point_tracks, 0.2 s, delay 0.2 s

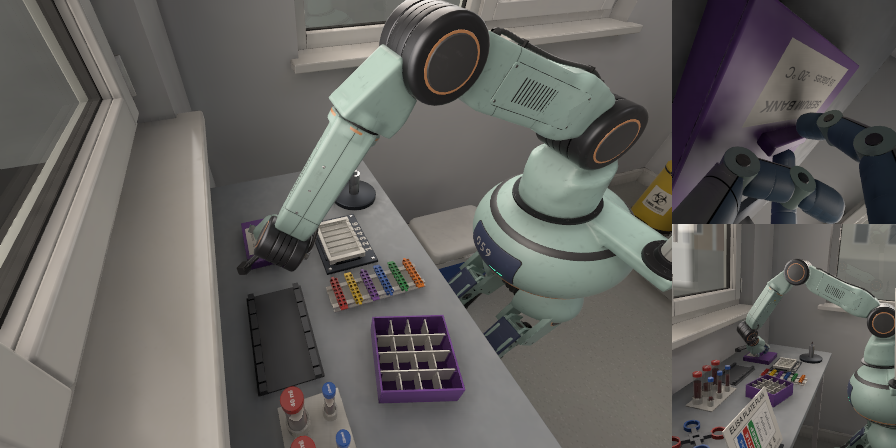R -150 25 789, -25 -3 97, -21 -97 -9, 29, tips 0 29 102, 17 9 146, -17 10 147. Base. Camera 595, -1 -72 -69
0: (275.9, 237.0, 0.673)
1: (274.6, 243.3, 0.791)
2: (269.9, 223.4, 0.787)
3: (0.000, 0.029, 0.102)
4: (0.017, 0.009, 0.146)
5: (-0.017, 0.010, 0.147)
base: (0.000, 0.000, 0.000)

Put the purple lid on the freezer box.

0: (275.7, 237.0, 0.673)
1: (274.0, 241.8, 0.791)
2: (270.1, 225.0, 0.788)
3: (0.000, 0.029, 0.103)
4: (0.009, 0.005, 0.146)
5: (-0.009, 0.005, 0.147)
